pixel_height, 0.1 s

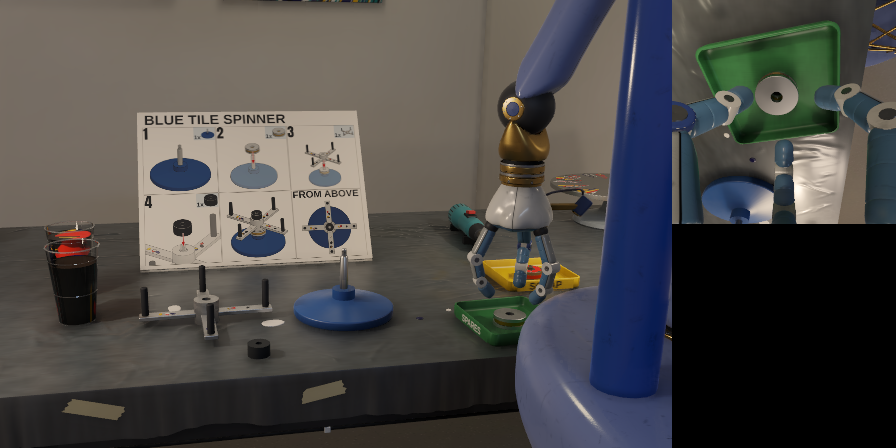R 255 332 968, 1 100 1, -41 1 -91, 56, tips 0 -36 146, 31 18 147, -31 18 147. Base. Camera 395, 0 24 97, 100 -1 0

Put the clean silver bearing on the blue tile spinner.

R512288060500500500501t500501500i500500500m500500500 B500500500
